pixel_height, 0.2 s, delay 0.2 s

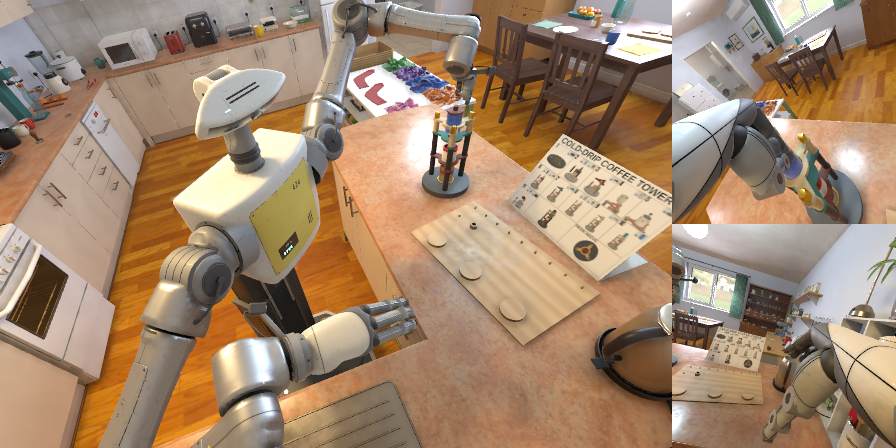R -1 511 259, 44 77 46, 85 -52 5, 104, tips 9 -10 133, 25 112 135, 7 113 135, -11 113 131. L 381 517 1038, 10 99 10, -43 14 -89, 0, tips 22 -47 87, 19 -49 133, 7 -47 80, -11 -43 72. Base. Camera 927, -9 71 70, 99 13 0

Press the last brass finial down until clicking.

R373319417t500500500i500500500r500500500 L456110424492521510500t500499500i500498500m500500500r500500500 B500500500
